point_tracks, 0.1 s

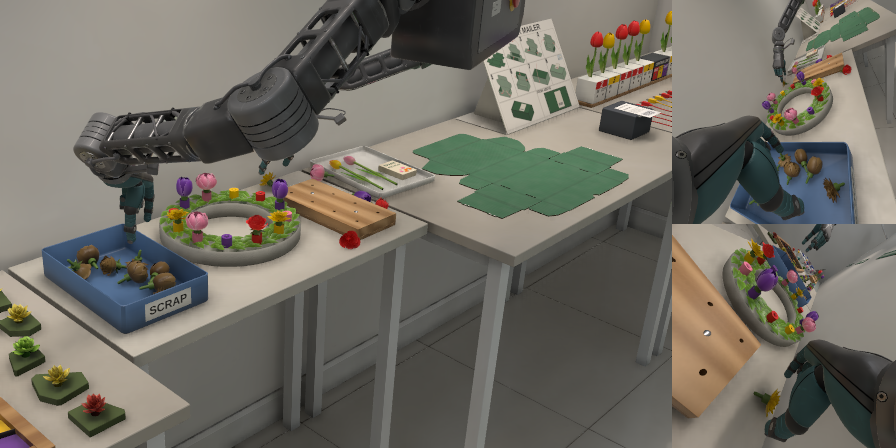R -149 -141 2177, -30 74 60, -66 29 -69, 45, tips 15 6 125, 15 88 125, 6 43 75, -10 40 66. L -352 2 1604, -4 90 43, -13 42 -90, 48, tips 15 -4 124, 15 -89 125, 6 -44 74, -10 -40 66. Base. Camera 866, 4 -90 -43
0: (286.9, 125.3, 2.105)
1: (283.0, 161.9, 2.200)
2: (264.2, 168.4, 2.155)
3: (0.015, 0.006, 0.125)
4: (0.015, 0.088, 0.125)
5: (0.006, 0.043, 0.075)
6: (-0.010, 0.040, 0.066)
10: (135.2, 161.9, 1.552)
11: (132.5, 232.4, 1.573)
12: (144.9, 216.4, 1.634)
13: (0.015, -0.004, 0.124)
14: (0.015, -0.089, 0.125)
15: (0.006, -0.044, 0.074)
16: (-0.010, -0.040, 0.066)
base: (0.000, 0.000, 0.000)

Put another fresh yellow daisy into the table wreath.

0: (285.9, 130.2, 2.112)
1: (281.5, 166.6, 2.206)
2: (263.4, 173.1, 2.162)
3: (0.016, 0.007, 0.125)
4: (0.016, 0.086, 0.125)
5: (0.006, 0.043, 0.074)
10: (135.2, 161.9, 1.552)
11: (132.5, 232.3, 1.573)
12: (144.8, 216.3, 1.634)
13: (0.015, -0.003, 0.124)
14: (0.015, -0.090, 0.126)
16: (-0.010, -0.040, 0.065)
